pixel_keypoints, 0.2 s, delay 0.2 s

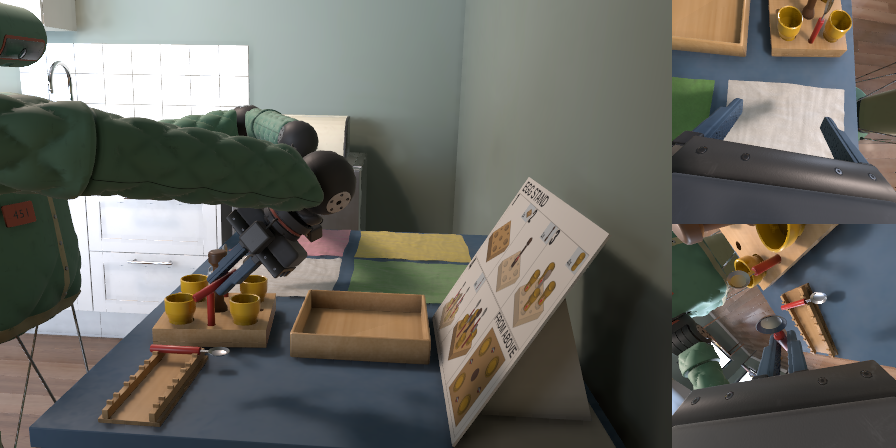R -165 83 921, -71 67 20, 64 74 -20, 11. L -115 9 1327, -16 92 -37, -97 -7 24, 109. Base. Camera 419, 2 -98 -22

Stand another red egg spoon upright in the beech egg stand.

R452491522389563516401583525 L454428500 B500500500
